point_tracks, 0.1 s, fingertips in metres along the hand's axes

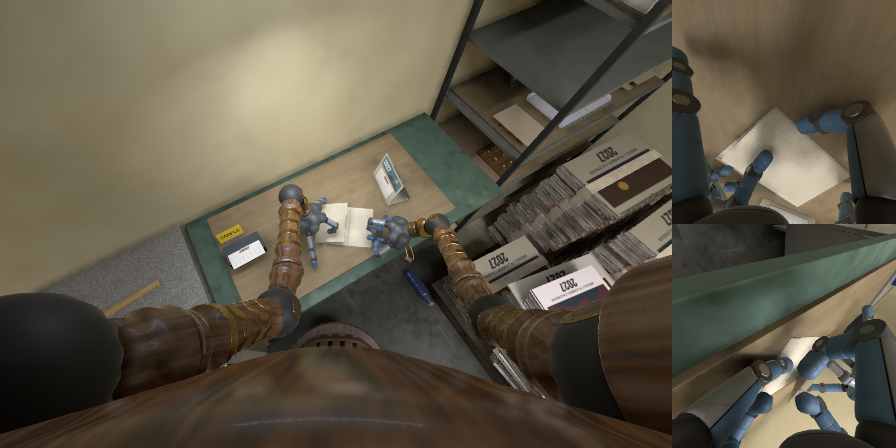R 141 56 1172, -76 19 62, -58 -62 -53, 10, tips 0 5 175, 34 0 132, 0 34 132, -34 0 132. L -61 34 1178, 31 44 84, -95 4 32, 54, tips 0 37 167, 146 0 157, 0 -37 168, -147 0 157. Camera 1100, 0 -44 -90
0: (395.4, 231.8, 1.098)
1: (371.2, 238.8, 1.180)
2: (367.5, 234.6, 1.164)
3 thumb: (0.000, 0.005, 0.175)
4 index: (0.034, 0.000, 0.132)
5 middle: (0.000, 0.034, 0.132)
6 ring: (-0.034, 0.000, 0.132)
10: (309.1, 217.8, 1.077)
11: (311.9, 231.4, 1.190)
12: (328.7, 230.8, 1.166)
13 thumb: (0.000, 0.037, 0.167)
14 index: (0.146, 0.000, 0.157)
15 middle: (0.000, -0.037, 0.168)
16 ring: (-0.147, 0.000, 0.157)

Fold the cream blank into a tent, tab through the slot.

0: (394.9, 232.9, 1.103)
1: (373.0, 242.4, 1.194)
2: (365.1, 233.4, 1.161)
3 thumb: (0.000, -0.029, 0.189)
10: (312.0, 218.2, 1.079)
11: (314.4, 231.8, 1.192)
12: (331.8, 231.2, 1.167)
13 thumb: (0.000, 0.039, 0.170)
14 index: (0.146, 0.001, 0.157)
15 middle: (0.001, -0.038, 0.168)
16 ring: (-0.146, 0.000, 0.157)
